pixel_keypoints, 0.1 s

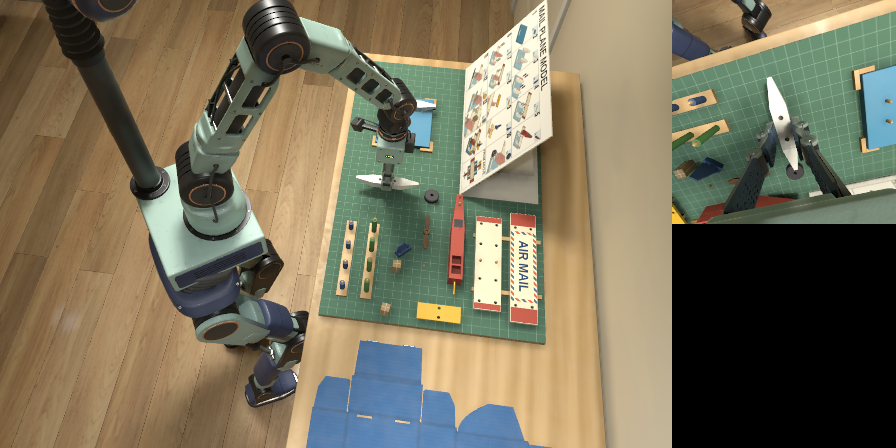R 124 -111 1505, 1 50 87, 14 -86 49, 23. Base. Camera 2176, -1 -50 -87

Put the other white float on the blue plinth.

R559355516555409516557392513 B500500500
